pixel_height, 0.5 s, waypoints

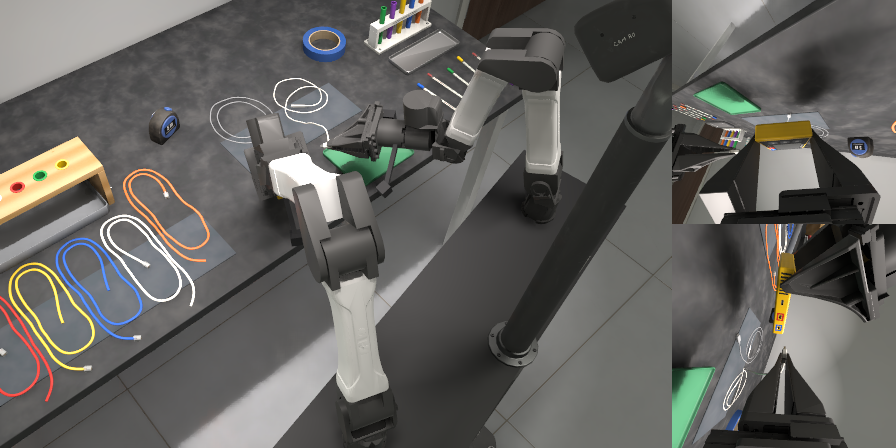R 51 985 918, -94 20 27, -23 -97 -8, 5. L -31 1014 833, 4 71 70, -94 27 -22, 65. Camera 1126, 5 81 59, 100 -6 0

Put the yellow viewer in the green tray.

R326150130502505497495 L290185111507514502490
